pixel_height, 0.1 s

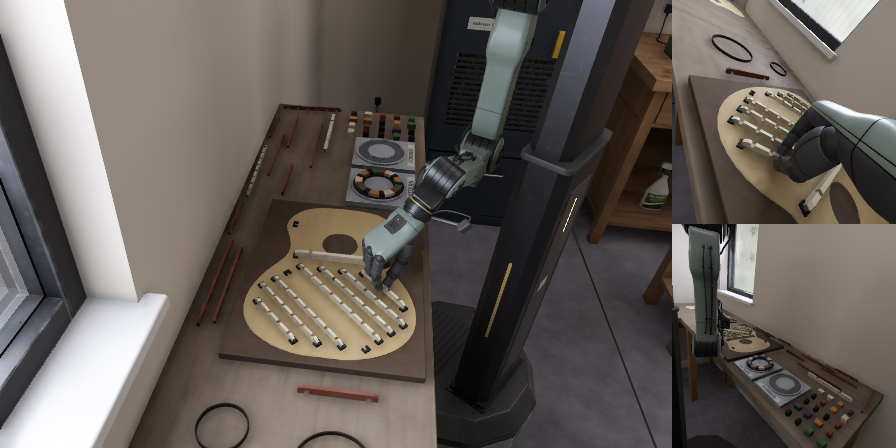R 145 819 850, -6 100 -5, -86 -8 -51, 0, tips 20 46 148, 22 67 149, 8 54 76, -14 51 68. Base. Camera 865, 3 61 79, 100 -5 0

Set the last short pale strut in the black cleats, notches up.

R382283042t501504499i501496499m500500500r500499500 B500500500
